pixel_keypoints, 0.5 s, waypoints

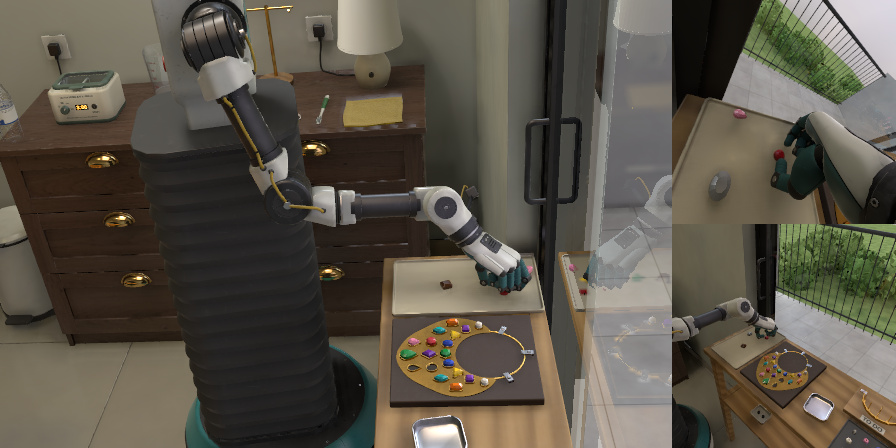R 340 134 1710, 17 85 50, 86 12 -49, 11, tips 18 28 106, 17 65 108, 7 43 73, -10 41 64, -22 40 58. Base. Camera 1086, -10 -83 -54

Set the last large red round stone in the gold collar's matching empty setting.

R665525498658596500673599502t500500500i500500500m500500500r500500502l501500501 B500500500
